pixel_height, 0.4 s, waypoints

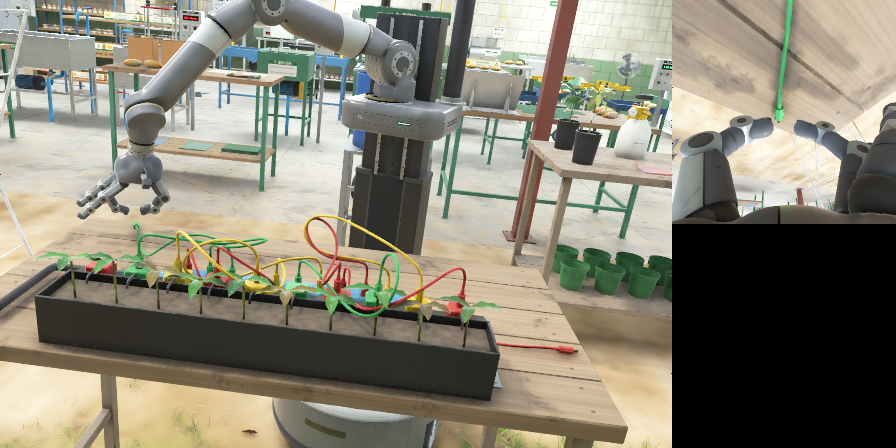R -477 523 1408, -17 97 17, -89 -8 -44, 25, tips 0 -25 158, 30 124 157, 0 23 160, -30 123 158. Base. Camera 572, 3 34 94, 100 -9 0

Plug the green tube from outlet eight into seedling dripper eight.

R134228003500501500499t500499500i500500500m500500500r500502498 B500500500
